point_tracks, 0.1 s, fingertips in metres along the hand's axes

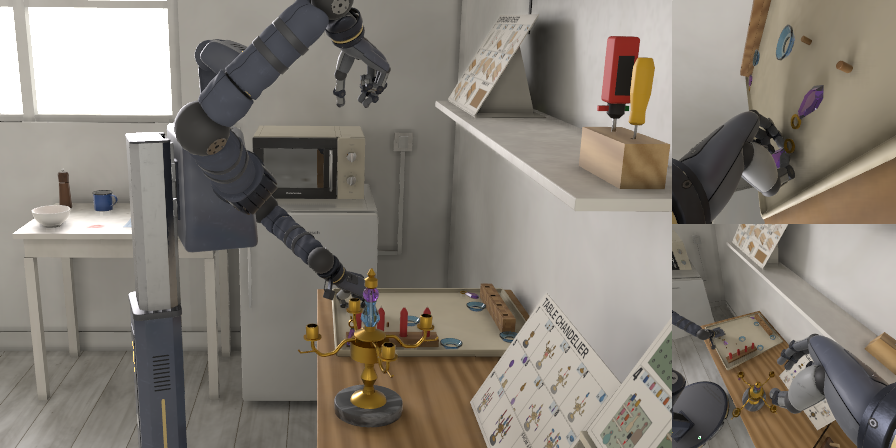R 32 -231 1398, -20 83 52, 83 -14 55, 38, tips 15 21 124, 24 73 125, 7 73 125, -10 40 66, -22 39 59. L 55 247 2227, -4 70 71, -100 1 -7, 1, tips 18 -34 106, 19 -57 107, 6 -43 69, -10 -41 61, -21 -40 55. Base. Camera 829, 1 -96 -26
0: (366.9, 35.6, 1.336)
1: (339.6, 98.7, 1.382)
2: (364.9, 97.2, 1.414)
3 thumb: (0.015, 0.021, 0.124)
4 index: (0.024, 0.073, 0.125)
5 middle: (0.007, 0.073, 0.125)
6 ring: (-0.010, 0.040, 0.066)
7 little: (-0.022, 0.039, 0.059)
10: (356.2, 280.5, 2.141)
11: (350.0, 306.9, 2.226)
12: (357.2, 306.8, 2.227)
13 thumb: (0.018, -0.034, 0.106)
14 index: (0.019, -0.057, 0.107)
15 middle: (0.006, -0.043, 0.069)
16 ring: (-0.010, -0.041, 0.061)
17 little: (-0.021, -0.040, 0.055)
base: (0.000, 0.000, 0.000)

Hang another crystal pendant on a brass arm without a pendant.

0: (367.1, 35.7, 1.336)
1: (339.8, 98.8, 1.382)
2: (365.2, 97.2, 1.414)
7 little: (-0.021, 0.039, 0.059)
10: (356.2, 278.8, 2.141)
11: (350.2, 305.4, 2.226)
12: (357.0, 305.3, 2.227)
13 thumb: (0.018, -0.034, 0.105)
14 index: (0.018, -0.055, 0.106)
16 ring: (-0.010, -0.040, 0.062)
